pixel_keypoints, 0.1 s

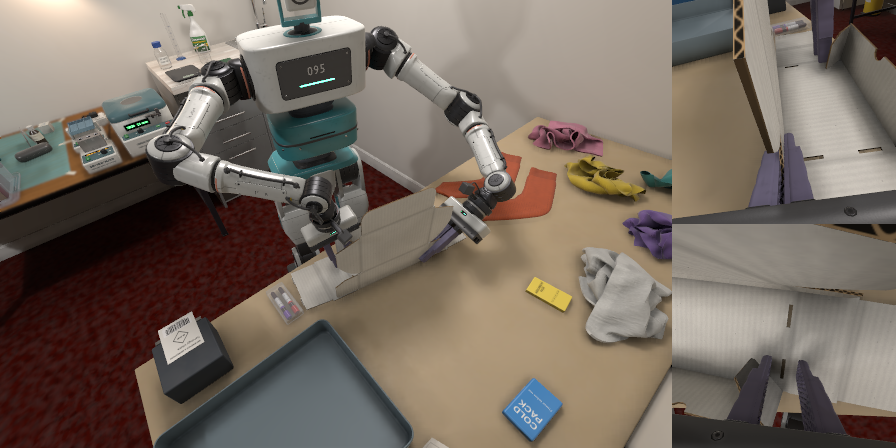R 18 95 821, 23 60 77, -89 45 -9, 32. L 235 87 809, -68 70 24, -42 -63 66, 2. Base. Camera 676, -8 -70 -71

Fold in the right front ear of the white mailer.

R503502519519537517499551511 L619500500584544496587549503 B500500500
